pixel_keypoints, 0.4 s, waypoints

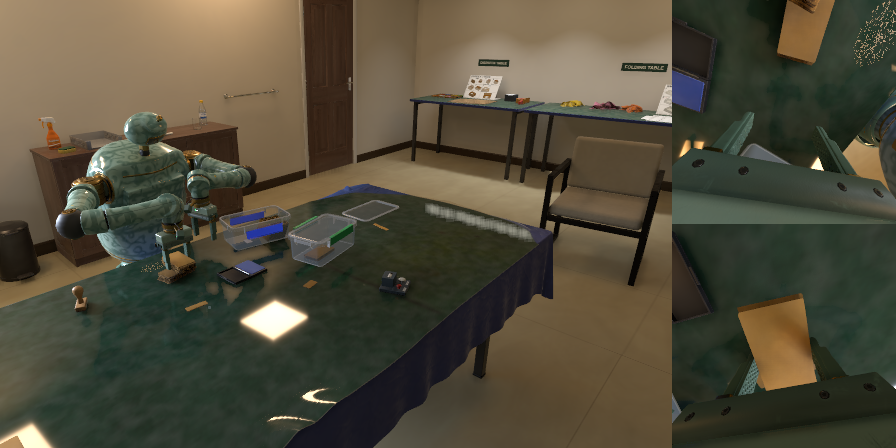R -550 134 1618, 1 93 37, -68 27 -68, 64. L -500 40 1772, 1 93 37, -85 -18 49, 82. Base. Camera 800, -1 -93 -38

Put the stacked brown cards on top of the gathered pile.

R337507516352553501331555530 L365470500 B500500500
